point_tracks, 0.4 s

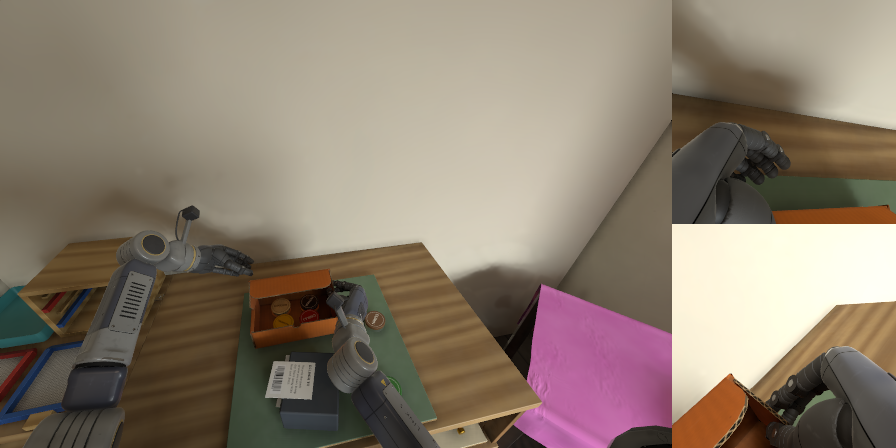R -7 170 680, -57 -7 82, 77 -40 50, 1, tips 16 39 125, 26 56 127, 6 54 125, -10 43 56, -22 42 51. L -232 113 692, 83 45 35, 30 17 -94, 60, tips 15 -9 125, 22 -84 125, 4 -84 125, -12 -85 122, -28 -87 109. Base. Camera 645, 0 -83 -56
0: (362.8, 303.9, 0.582)
1: (329.2, 291.0, 0.675)
2: (335.5, 286.7, 0.686)
3: (0.016, 0.039, 0.125)
4: (0.026, 0.056, 0.127)
5: (0.006, 0.054, 0.125)
6: (-0.010, 0.043, 0.056)
7: (-0.022, 0.042, 0.051)
10: (201.1, 247.0, 0.650)
11: (246.5, 271.1, 0.654)
12: (246.9, 261.2, 0.730)
13: (0.015, -0.009, 0.125)
14: (0.022, -0.084, 0.125)
15: (0.004, -0.084, 0.125)
16: (-0.012, -0.085, 0.122)
17: (-0.028, -0.087, 0.109)
base: (0.000, 0.000, 0.000)

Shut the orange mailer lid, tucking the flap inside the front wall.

0: (361.9, 305.2, 0.587)
1: (328.6, 293.2, 0.680)
2: (334.5, 289.0, 0.690)
3: (0.012, 0.050, 0.121)
4: (0.021, 0.041, 0.121)
5: (0.006, 0.052, 0.124)
6: (-0.011, 0.043, 0.056)
10: (240.8, 239.5, 0.697)
11: (279.5, 265.7, 0.680)
12: (281.1, 258.3, 0.759)
14: (0.021, -0.084, 0.125)
17: (-0.028, -0.086, 0.109)
